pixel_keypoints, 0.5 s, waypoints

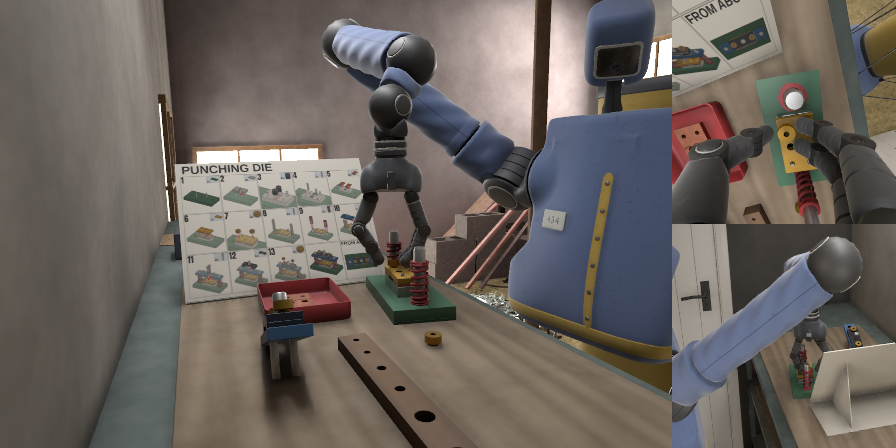R 102 56 851, 3 99 15, 100 -2 -10, 26, tips 0 -25 177, 15 23 178, -15 24 178. Camera 281, -3 -99 -15

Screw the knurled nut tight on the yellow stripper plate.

R554448499550547492560545505t500510498i500491499m500491499
